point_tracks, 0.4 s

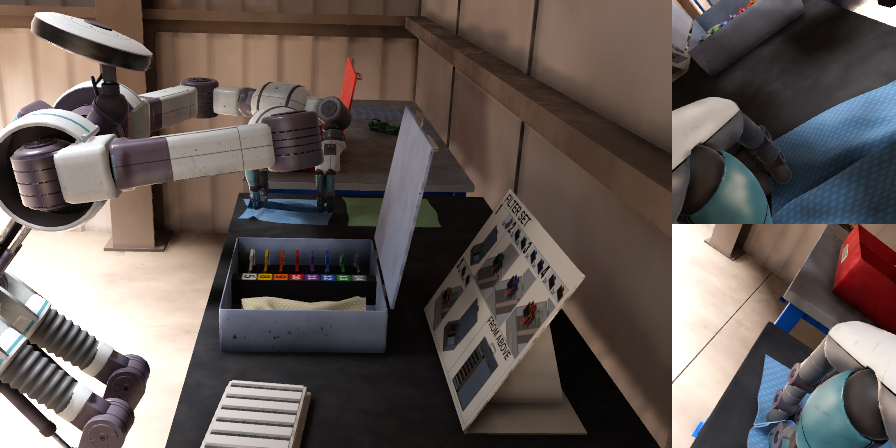R -220 -60 2124, -3 94 34, -3 -34 94, 0, tips 24 53 151, 32 70 155, 6 63 152. L -33 -64 2116, -4 94 34, -2 -34 94, 56, tips 21 -20 153, 30 -96 155, 6 -96 155. Base. Camera 1535, 3 -94 -34
0: (256.2, 160.1, 2.083)
1: (256.2, 202.7, 2.114)
2: (256.7, 200.4, 2.133)
3: (0.024, 0.053, 0.151)
4: (0.032, 0.070, 0.155)
5: (0.006, 0.063, 0.152)
10: (324.7, 158.5, 2.075)
11: (323.2, 196.0, 2.152)
12: (323.3, 204.5, 2.081)
13: (0.021, -0.020, 0.153)
14: (0.030, -0.096, 0.155)
15: (0.006, -0.096, 0.155)
base: (0.000, 0.000, 0.000)

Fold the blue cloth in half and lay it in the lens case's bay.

0: (255.5, 161.6, 2.084)
1: (255.6, 204.2, 2.115)
2: (256.1, 202.0, 2.134)
3: (0.025, 0.080, 0.139)
4: (0.029, 0.047, 0.146)
5: (0.007, 0.058, 0.150)
10: (324.2, 159.5, 2.075)
11: (322.7, 197.0, 2.152)
12: (322.7, 205.5, 2.080)
